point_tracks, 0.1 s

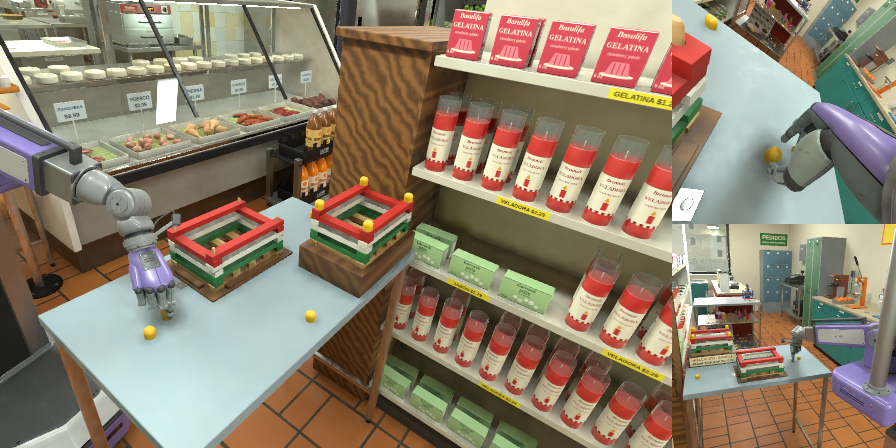R -371 178 867, -9 86 50, 60 45 -66, 17, tips 15 22 122, 15 73 123, 6 36 87, -8 31 79, -18 33 70. Base. Camera 656, 9 -86 -50
0: (157.4, 259.8, 0.807)
1: (161.8, 299.8, 0.879)
2: (167.3, 309.9, 0.855)
3: (0.015, 0.022, 0.122)
4: (0.015, 0.073, 0.123)
5: (0.006, 0.036, 0.087)
6: (-0.008, 0.031, 0.079)
7: (-0.018, 0.033, 0.070)
base: (0.000, 0.000, 0.000)

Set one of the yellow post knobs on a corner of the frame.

0: (157.9, 266.3, 0.814)
1: (162.2, 305.4, 0.887)
2: (167.7, 315.6, 0.862)
4: (0.016, 0.073, 0.123)
5: (0.007, 0.036, 0.087)
6: (-0.008, 0.031, 0.078)
7: (-0.018, 0.032, 0.071)
